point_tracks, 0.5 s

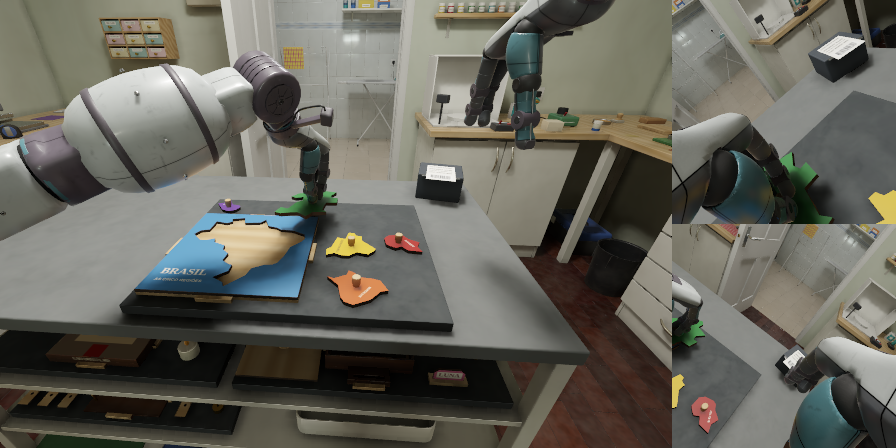R 237 -146 453, 0 87 49, -4 -49 87, 119, tips 21 -14 152, 30 130 154, 6 130 155. L -48 -65 669, 1 87 49, -32 46 -83, 1, tips 23 -49 152, 30 -68 152, 5 -73 151. Camera 373, 0 -87 -49
0: (520.8, 26.4, 0.394)
1: (523.8, 134.7, 0.392)
2: (475.7, 114.5, 0.513)
3: (0.021, -0.014, 0.152)
4: (0.030, 0.130, 0.154)
5: (0.006, 0.130, 0.155)
10: (310.2, 137.1, 0.610)
11: (310.8, 194.8, 0.660)
12: (314.4, 191.1, 0.677)
13: (0.023, -0.049, 0.152)
14: (0.030, -0.068, 0.152)
15: (0.005, -0.073, 0.151)

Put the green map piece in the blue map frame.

0: (520.8, 26.4, 0.394)
1: (523.9, 134.6, 0.392)
2: (475.7, 114.4, 0.513)
10: (273.5, 139.3, 0.595)
11: (280.6, 198.0, 0.646)
12: (277.1, 194.6, 0.661)
13: (0.023, -0.061, 0.148)
14: (0.029, -0.062, 0.150)
15: (0.006, -0.068, 0.149)
